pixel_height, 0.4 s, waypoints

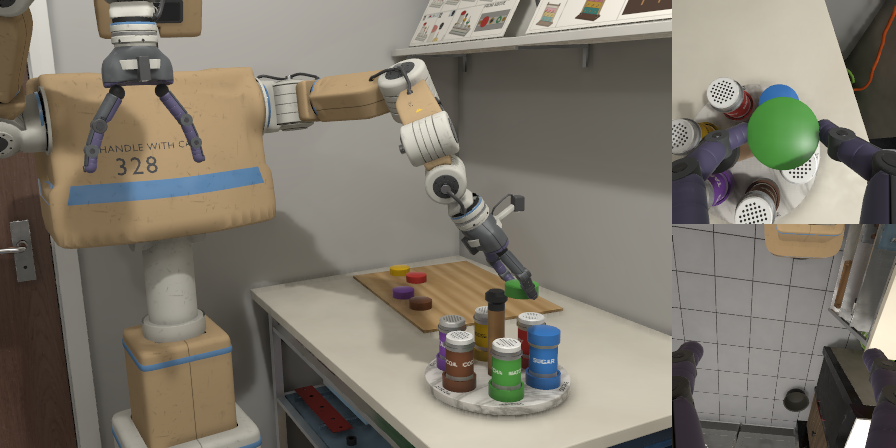R -265 99 961, 0 100 0, 88 0 48, 126, tips 0 -74 146, 0 74 147. L 297 362 1141, 55 82 13, 23 0 -97, 48, tips 0 32 145, 0 -32 146. Base. Camera 568, -1 21 98, 100 4 0

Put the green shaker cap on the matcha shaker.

R145156469500500500500 L505325145500500500485t500470489i500544481 B500500500
